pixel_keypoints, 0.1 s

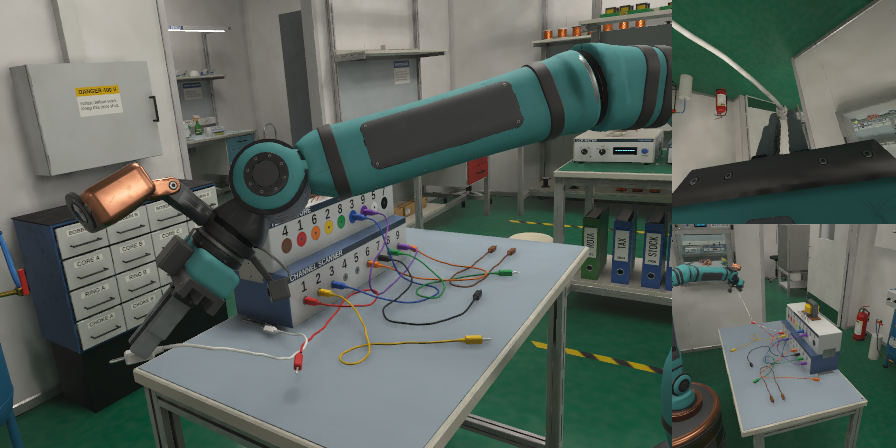R -210 128 583, -61 78 -10, 41 21 -89, 12. Camera 481, -9 -96 -26

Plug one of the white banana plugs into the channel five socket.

R393518439317646437319657452
